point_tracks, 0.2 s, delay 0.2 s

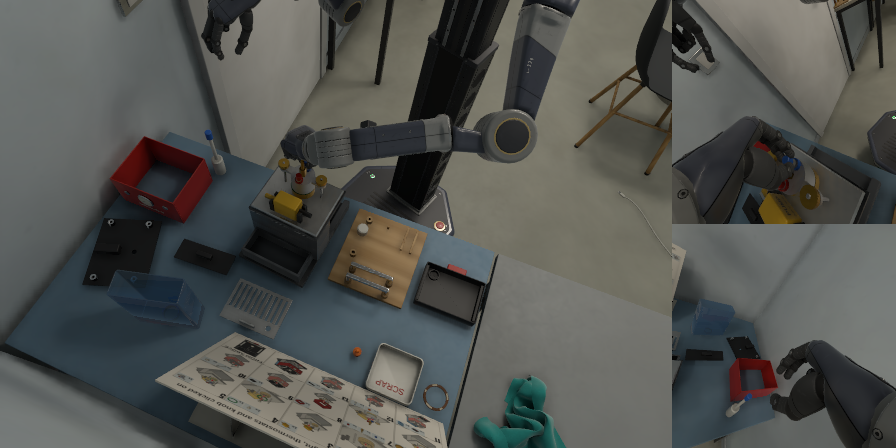R -229 -373 944, -25 58 77, -80 32 -50, 29, tips 15 24 124, 24 69 126, 7 69 125, -10 40 66, -21 39 60. L -66 -147 1019, -8 42 91, 53 78 -32, 4, tips 14 -36 124, 24 -54 125, 6 -57 125, -10 -43 56, -22 -42 51. Base. Camera 1068, 4 -48 -88
0: (231.7, -6.3, 0.851)
1: (238.4, 47.5, 0.956)
2: (217.0, 50.4, 0.932)
3: (0.015, 0.024, 0.124)
4: (0.024, 0.069, 0.126)
5: (0.007, 0.069, 0.125)
6: (-0.010, 0.040, 0.066)
7: (-0.021, 0.039, 0.060)
10: (307.3, 127.8, 0.911)
11: (309.0, 163.4, 1.015)
12: (303.7, 155.8, 1.023)
13: (0.014, -0.036, 0.124)
14: (0.024, -0.054, 0.125)
15: (0.006, -0.057, 0.125)
16: (-0.010, -0.043, 0.056)
17: (-0.022, -0.042, 0.051)
base: (0.000, 0.000, 0.000)

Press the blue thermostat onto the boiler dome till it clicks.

0: (231.6, -6.2, 0.851)
1: (238.3, 47.5, 0.956)
2: (217.0, 50.4, 0.932)
3: (0.015, 0.025, 0.124)
4: (0.024, 0.070, 0.125)
5: (0.007, 0.069, 0.126)
6: (-0.010, 0.041, 0.066)
10: (307.0, 129.3, 0.914)
11: (308.4, 163.8, 1.020)
12: (304.0, 157.4, 1.026)
13: (0.015, -0.052, 0.118)
14: (0.022, -0.046, 0.122)
15: (0.005, -0.048, 0.121)
